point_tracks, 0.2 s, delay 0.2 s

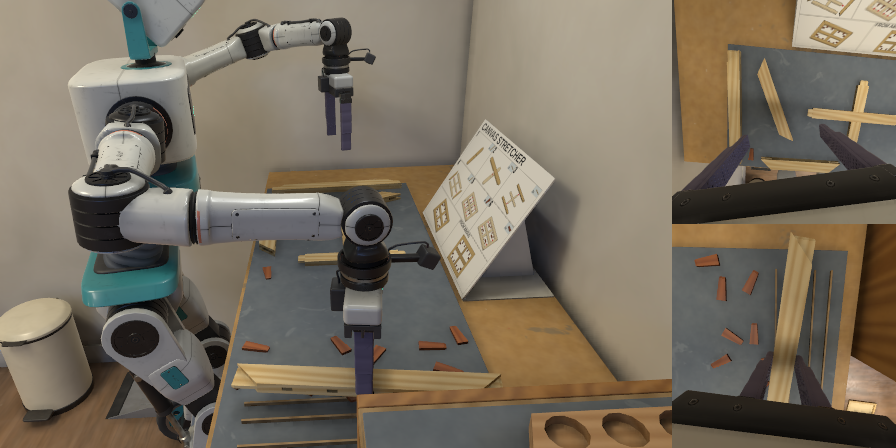R 42 221 739, 3 89 45, -9 45 -89, 39. L 6 -225 1307, 3 89 45, 27 42 -86, 128. Base. Camera 613, -3 -89 -45
0: (363.5, 306.0, 0.685)
1: (364.5, 358.9, 0.765)
2: (363.1, 387.6, 0.712)
10: (336.1, 90.0, 1.253)
11: (345.6, 144.8, 1.243)
12: (329.9, 129.2, 1.371)
base: (0.000, 0.000, 0.000)

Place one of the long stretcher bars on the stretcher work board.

0: (379.8, 267.3, 0.768)
1: (380.4, 326.1, 0.830)
2: (376.6, 333.6, 0.813)
10: (336.2, 90.1, 1.254)
11: (345.7, 144.9, 1.243)
12: (330.0, 129.2, 1.371)
